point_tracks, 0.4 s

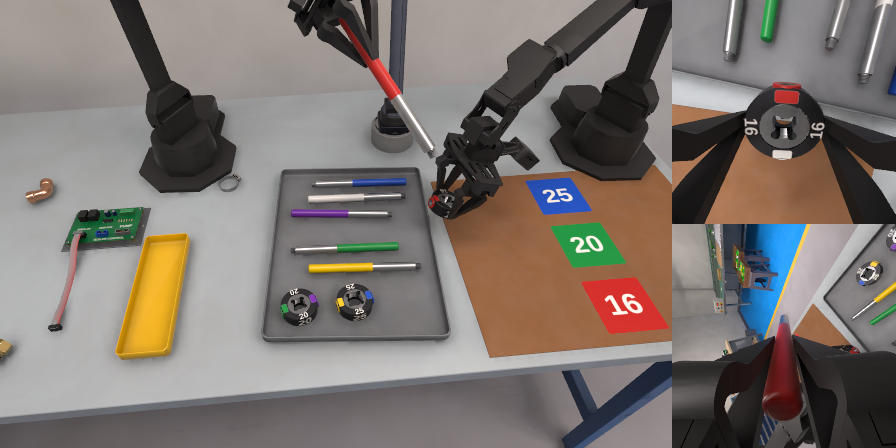R 40 -205 525, 52 86 4, -41 20 89, 15. L 204 -38 795, -24 74 63, -16 -67 72, 59. Camera 647, -2 -66 -75
0: (316.5, -35.7, 0.519)
1: (375.5, 44.0, 0.509)
2: (361.2, 60.3, 0.540)
10: (476.1, 146.4, 0.719)
11: (439.7, 188.9, 0.824)
12: (454.8, 216.7, 0.766)

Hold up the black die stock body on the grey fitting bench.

0: (316.5, -35.8, 0.519)
1: (373.3, 46.5, 0.513)
2: (363.1, 58.1, 0.536)
10: (491.6, 150.6, 0.687)
11: (438.8, 201.7, 0.761)
12: (454.4, 221.5, 0.702)
